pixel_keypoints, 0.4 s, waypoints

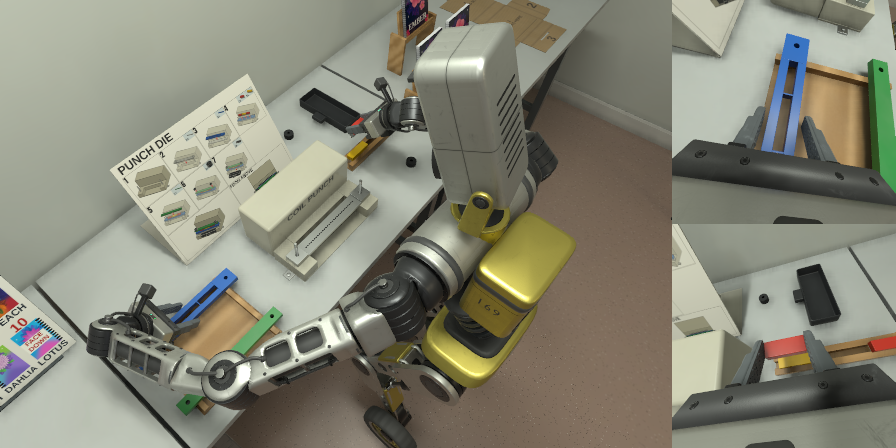R 60 -273 1259, -58 -5 81, 64 -64 42, 53. L -349 212 1072, 44 -2 90, 77 53 -36, 52. Base. Camera 1863, 0 -55 -83

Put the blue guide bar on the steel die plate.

R551340500514358501528339498 L308653502360649502340621501 B500500500
